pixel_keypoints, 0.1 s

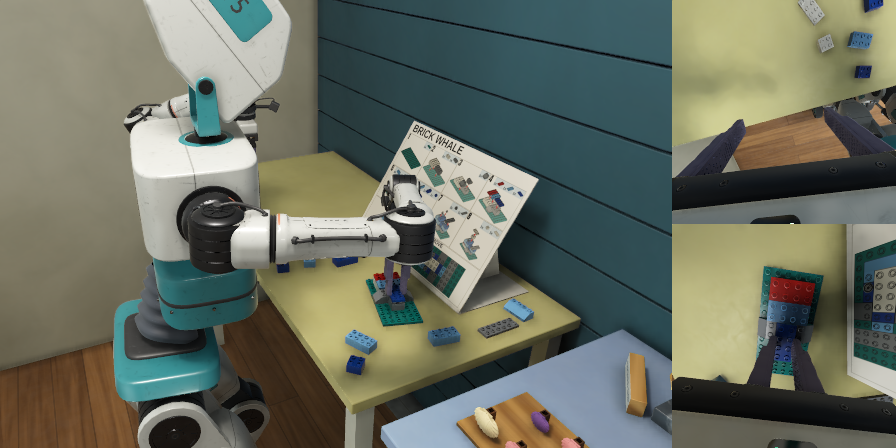R 143 154 1333, -2 89 45, 99 -6 15, 24. L -251 -140 1581, -1 89 45, 33 43 -84, 128. Base. Camera 1569, 1 -89 -45

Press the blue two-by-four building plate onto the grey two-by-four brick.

R562529501554595502562594500 B500500500
